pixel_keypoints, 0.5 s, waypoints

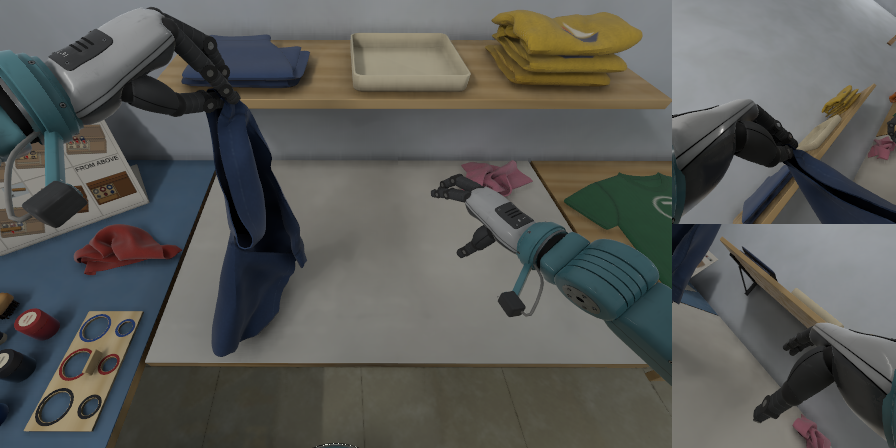R 198 -4 531, -25 14 96, -35 -94 5, 96, tips 15 -9 124, 21 102 125, 4 103 125. L -121 -139 331, 47 -1 88, -43 87 24, 0, tips 12 -42 124, 24 -48 125, 4 -53 124. Base. Head 0 50. Camera 605, 0 -65 -76

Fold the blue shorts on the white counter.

R661467502611527493596459496t500520501i500484500m500482500 L256205494378311507384277506t505483492i496512495m500505498 B501500500 E500499
